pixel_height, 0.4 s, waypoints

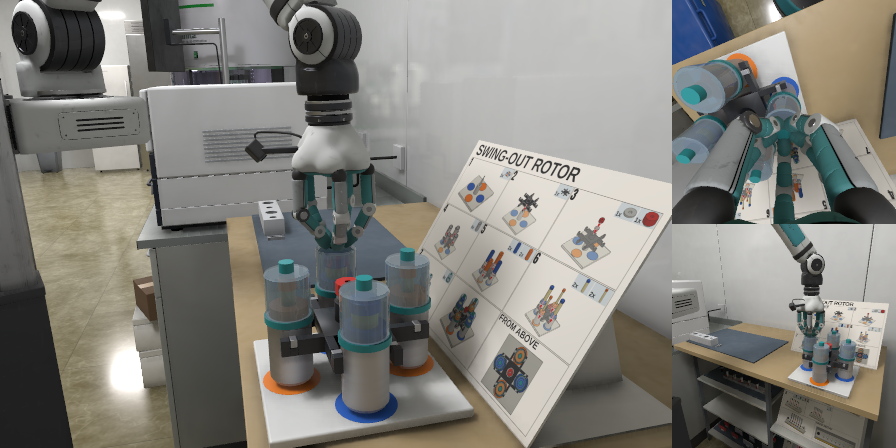R -8 206 678, 2 100 0, 87 -1 50, 12, tips 0 -13 146, 12 -4 146, 8 11 146, -8 12 146, -14 -4 146. Base. Camera 376, -1 27 96, 100 3 0

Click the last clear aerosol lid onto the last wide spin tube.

R333235171500500501501t500499500i501500500m501500500r499500500l499500500 B500500500
